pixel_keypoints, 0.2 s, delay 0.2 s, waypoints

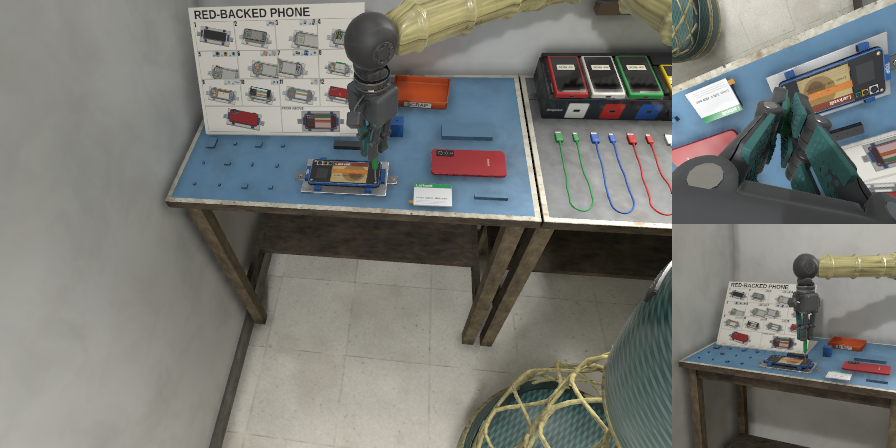R 78 -159 885, 10 58 81, -70 -54 47, 6. Base. Camera 1585, -9 -59 -81

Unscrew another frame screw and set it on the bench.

R535316509542388512532385504 B500500500
